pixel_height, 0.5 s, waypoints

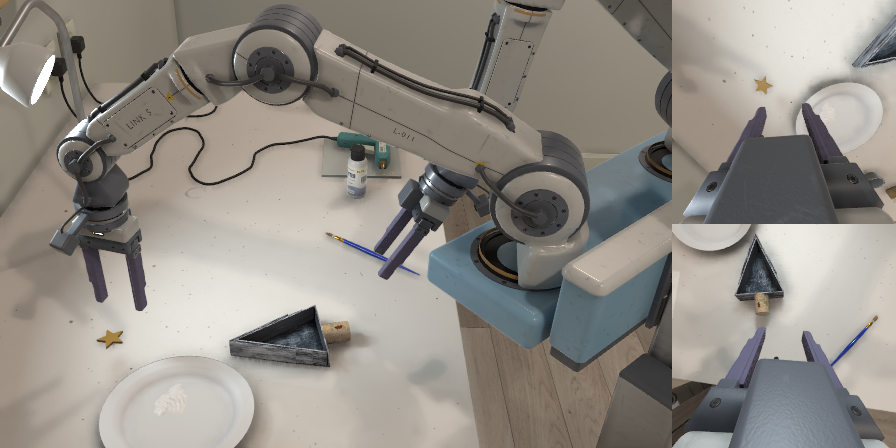R 85 707 930, -51 86 -5, -6 2 100, 54. L -305 711 837, 0 100 0, 96 0 -29, 53. Camera 824, 1 57 82, 100 -1 0

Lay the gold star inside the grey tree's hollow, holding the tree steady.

R357311053500482518500 L107317046500513500500
